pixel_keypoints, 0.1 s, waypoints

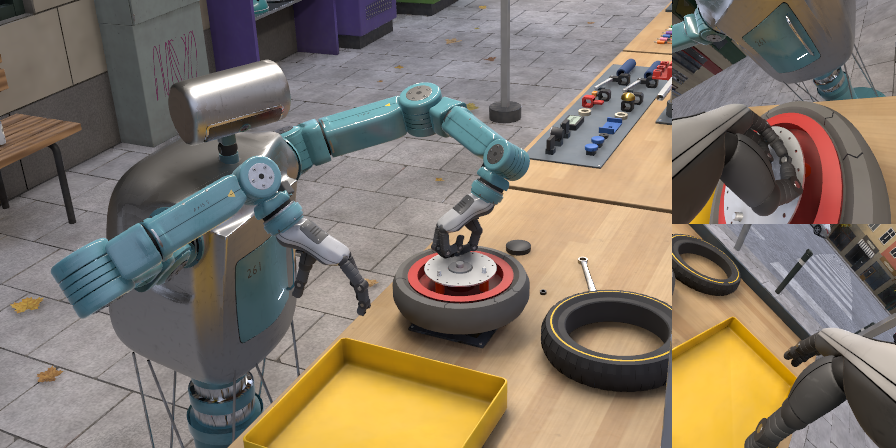R -9 116 1484, 8 89 44, 89 14 -43, 96, tips 15 -12 123, 21 106 124, 4 106 125. L 243 68 1879, 8 89 44, 93 -23 28, 2, tips 18 -33 106, 19 -58 107, 6 -43 71. Base. Camera 1020, -8 -90 -44

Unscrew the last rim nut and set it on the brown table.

R487507499462598500526617499t500500500i500500500 L619468500622545501618550499t500497499i500504499m500500498 B500500500
